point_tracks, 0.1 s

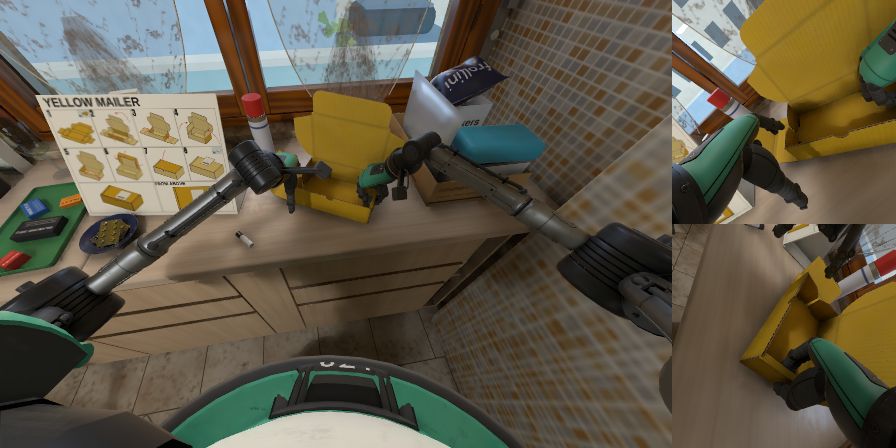R 106 -67 641, 18 49 85, -92 -23 33, 3, tips 16 36 123, 22 54 123, 6 55 122, -10 44 56, -22 42 50. L -106 -89 564, 1 46 89, -1 89 -46, 96, tips 15 12 123, 23 -106 124, 6 -106 126, -10 -40 69, -21 -39 60. Base. Head 3 50. Camera 493, 0 -61 -79
0: (369.9, 170.6, 0.539)
1: (376.0, 200.4, 0.637)
2: (368.0, 198.8, 0.645)
3: (0.016, 0.036, 0.123)
4: (0.022, 0.054, 0.123)
5: (0.006, 0.055, 0.122)
6: (-0.010, 0.044, 0.056)
7: (-0.022, 0.042, 0.050)
10: (282.7, 152.4, 0.458)
11: (290.5, 207.3, 0.538)
12: (295.1, 169.6, 0.591)
13: (0.015, 0.012, 0.123)
14: (0.023, -0.106, 0.124)
15: (0.006, -0.106, 0.126)
16: (-0.010, -0.040, 0.069)
17: (-0.021, -0.039, 0.060)
base: (0.000, 0.000, 0.000)
head: (0.059, 0.876)

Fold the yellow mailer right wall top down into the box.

0: (369.5, 171.5, 0.543)
1: (376.5, 201.2, 0.639)
2: (369.7, 200.2, 0.646)
3: (0.020, 0.071, 0.104)
4: (0.020, 0.041, 0.117)
5: (0.005, 0.044, 0.117)
6: (-0.010, 0.043, 0.056)
7: (-0.021, 0.042, 0.051)
10: (280.0, 145.8, 0.450)
11: (286.5, 200.9, 0.532)
12: (294.5, 166.0, 0.581)
13: (0.015, 0.001, 0.125)
14: (0.023, -0.097, 0.125)
15: (0.006, -0.096, 0.126)
16: (-0.010, -0.040, 0.066)
